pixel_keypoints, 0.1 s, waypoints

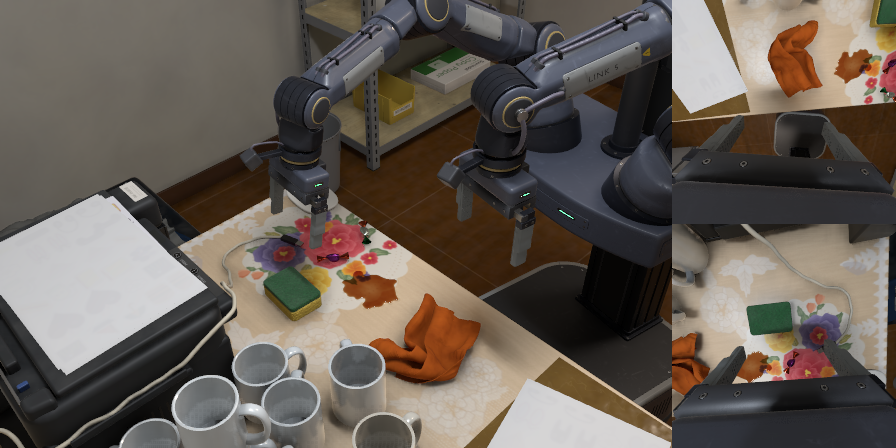R -69 -1 1196, -8 83 56, -59 -49 64, 110. L 225 14 1019, 6 77 64, -50 -53 69, 110. Camera 893, -6 -77 -64

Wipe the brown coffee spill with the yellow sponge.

R464428498482548497440492497 L661414497626481497684553497
